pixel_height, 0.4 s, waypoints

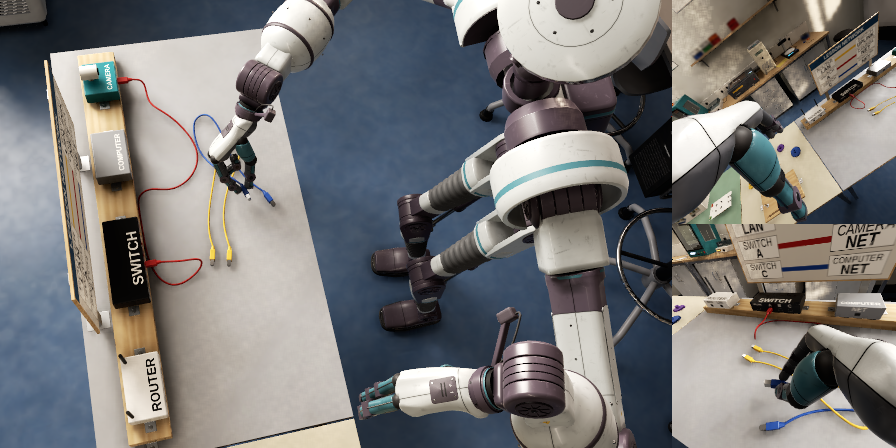R -21 1632 736, 34 78 -52, -93 19 -31, 0, tips 21 45 153, 24 72 155, 9 56 79. L 269 1184 176, 0 100 0, 99 0 13, 119, tips 21 14 152, 30 -130 154, 6 -130 154. Base. Camera 1711, 12 92 36, 99 -12 0

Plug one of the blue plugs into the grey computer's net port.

R222172085486535461500t500507498i502491497m500500500 L410396527 B500500500
